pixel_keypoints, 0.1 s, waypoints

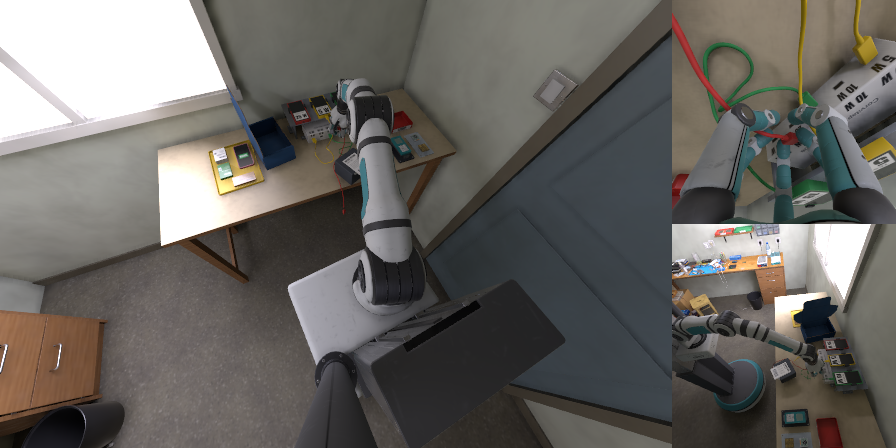R 18 -454 1087, -9 20 98, -16 -97 18, 30, tips 0 -22 146, 21 -7 147, 14 18 147, -14 18 147, -21 -7 147. Base. Camera 1666, 0 -46 -89

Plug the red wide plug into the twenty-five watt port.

R506336502503365502502356500t500500500i500501500m492499498r509496496l500500500 B500500500
